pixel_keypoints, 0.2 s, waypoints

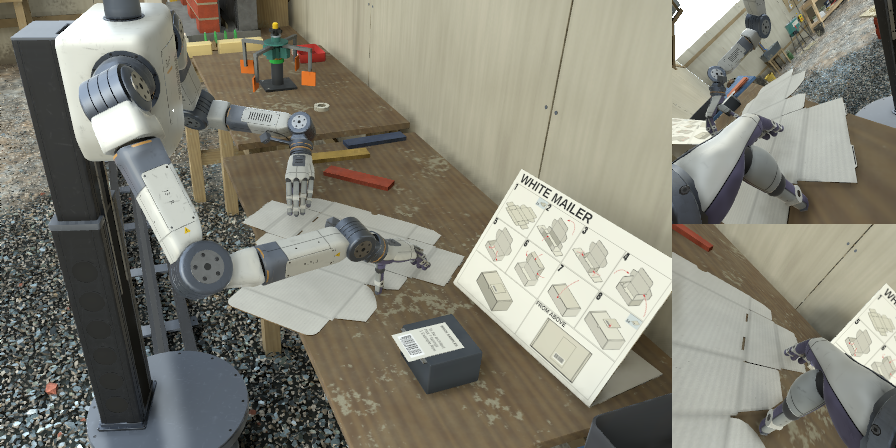R 141 118 1464, 18 75 63, 76 -51 40, 96, tips 15 -12 123, 21 106 124, 4 106 125, -13 107 122, -28 104 102. L -114 -52 1742, -1 95 31, 2 -31 95, 96, tips 15 12 123, 21 -106 124, 4 -106 125, -13 -107 122, -28 -104 102. Base. Camera 883, 1 -86 -52

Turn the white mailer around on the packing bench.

R553520502542599502578558502t500500500 L457408502459464501456482501t500500500 B500500500
